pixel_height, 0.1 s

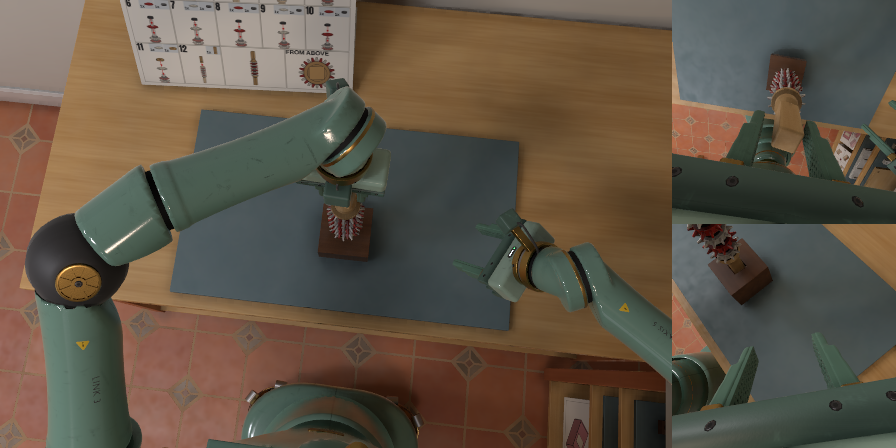R 199 956 175, -47 82 34, 56 -2 83, 59. L -6 805 228, 0 100 -2, 99 0 -17, 42. Base. Camera 1125, -2 98 22, 100 2 0

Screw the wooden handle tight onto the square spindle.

R472247169 L342189320501445501500
